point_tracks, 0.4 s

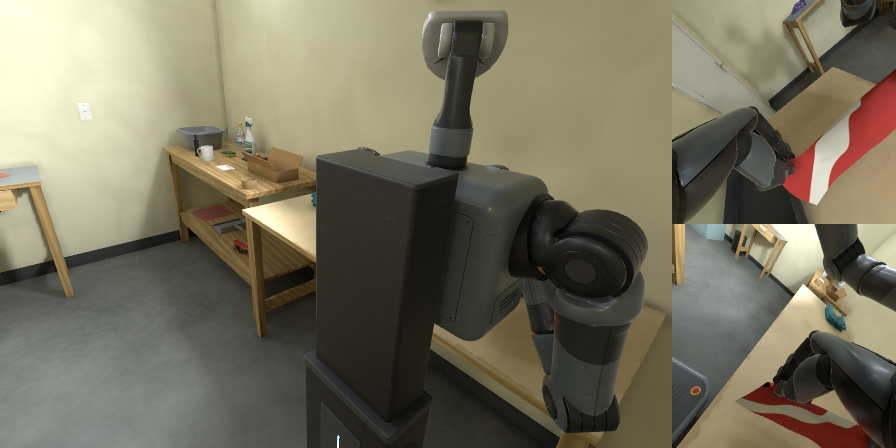R 353 133 890, -2 92 40, -64 -32 70, 0, tips 15 36 125, 23 47 124, 6 48 125, -13 48 121. L 521 82 1020, -2 91 40, -64 -32 70, 0, tips 16 -33 122, 23 -44 123, 6 -44 123, -13 -48 121. Base. Camera 1448, 2 -92 -40
0: (482.9, 232.6, 0.842)
1: (477.4, 277.1, 0.883)
2: (470.2, 273.7, 0.897)
3: (0.015, 0.036, 0.125)
4: (0.023, 0.047, 0.124)
5: (0.006, 0.048, 0.125)
6: (-0.013, 0.048, 0.121)
10: (523.9, 212.9, 0.971)
11: (510.7, 249.8, 1.027)
12: (517.5, 252.4, 1.013)
13: (0.016, -0.033, 0.122)
14: (0.023, -0.044, 0.123)
15: (0.006, -0.044, 0.123)
16: (-0.013, -0.048, 0.121)
base: (0.000, 0.000, 0.000)

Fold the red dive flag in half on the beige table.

0: (490.8, 241.5, 0.833)
1: (483.3, 285.3, 0.877)
2: (476.0, 281.5, 0.891)
3: (0.022, 0.077, 0.104)
4: (0.021, 0.027, 0.114)
5: (0.006, 0.037, 0.119)
6: (-0.013, 0.047, 0.121)
10: (531.5, 220.5, 0.961)
11: (516.2, 256.6, 1.020)
12: (523.1, 259.6, 1.006)
13: (0.020, -0.062, 0.109)
14: (0.022, -0.028, 0.114)
15: (0.006, -0.037, 0.118)
16: (-0.013, -0.047, 0.121)
